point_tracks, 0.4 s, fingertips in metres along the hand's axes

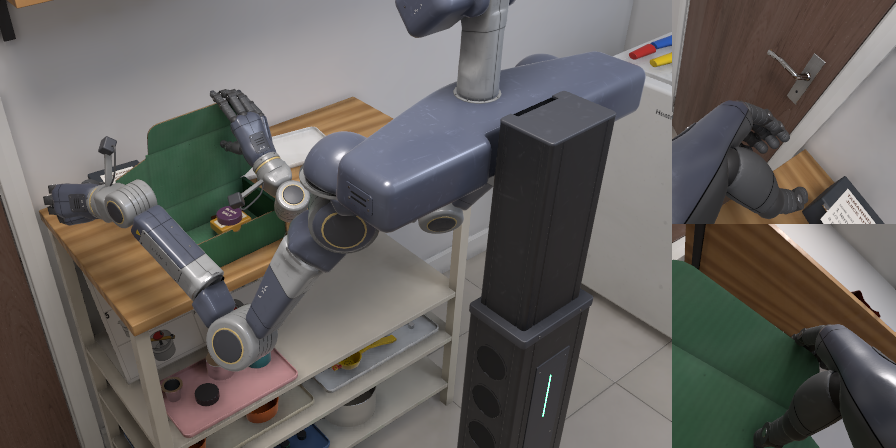R -235 -210 1598, -62 -36 69, -7 -85 -51, 93, tips 15 -5 125, 21 107 123, 4 99 125, -12 100 121, -28 99 105. L -499 -69 1519, -17 -17 97, 98 -13 15, 55, tips 15 -12 124, 21 -81 125, 4 -81 125, -12 -83 122, -27 -84 109. Base. Camera 994, -2 -82 -58
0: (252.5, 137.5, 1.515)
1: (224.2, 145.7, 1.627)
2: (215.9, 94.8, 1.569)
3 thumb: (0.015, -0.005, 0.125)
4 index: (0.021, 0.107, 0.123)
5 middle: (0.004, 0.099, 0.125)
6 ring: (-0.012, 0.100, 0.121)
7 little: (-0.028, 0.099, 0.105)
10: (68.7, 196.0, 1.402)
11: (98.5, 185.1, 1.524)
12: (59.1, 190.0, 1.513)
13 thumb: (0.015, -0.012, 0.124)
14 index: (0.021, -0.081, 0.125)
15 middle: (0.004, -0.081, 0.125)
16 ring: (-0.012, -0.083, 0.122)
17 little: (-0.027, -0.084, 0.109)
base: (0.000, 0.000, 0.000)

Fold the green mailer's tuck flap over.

0: (259.9, 156.5, 1.522)
1: (231.1, 161.5, 1.632)
2: (223.5, 114.8, 1.577)
3 thumb: (0.015, -0.005, 0.124)
4 index: (0.020, 0.091, 0.127)
5 middle: (0.004, 0.098, 0.125)
7 little: (-0.028, 0.100, 0.105)
10: (68.6, 195.9, 1.402)
11: (98.4, 185.1, 1.525)
12: (58.9, 190.1, 1.514)
14 index: (0.021, -0.082, 0.126)
